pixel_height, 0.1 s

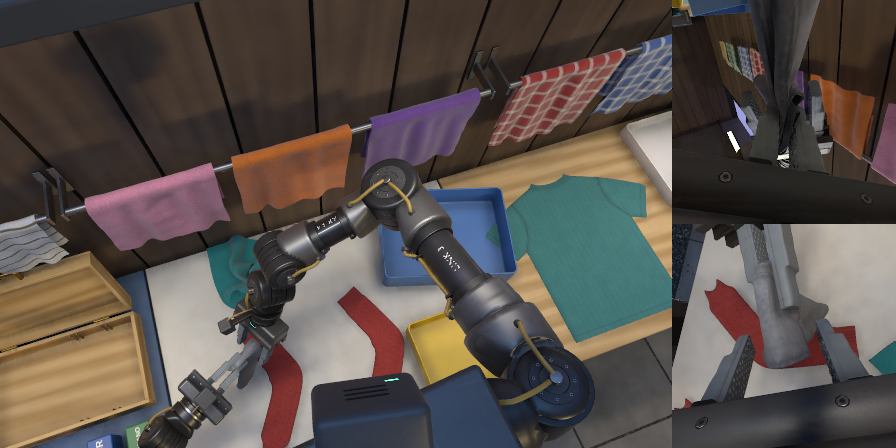R -174 1092 204, -27 88 -39, -74 7 67, 58. L -201 1092 177, 67 0 75, -71 -32 63, 10. Camera 1284, 0 91 42, 100 0 0

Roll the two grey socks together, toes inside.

R255342204500500503503 L238360192500500500495
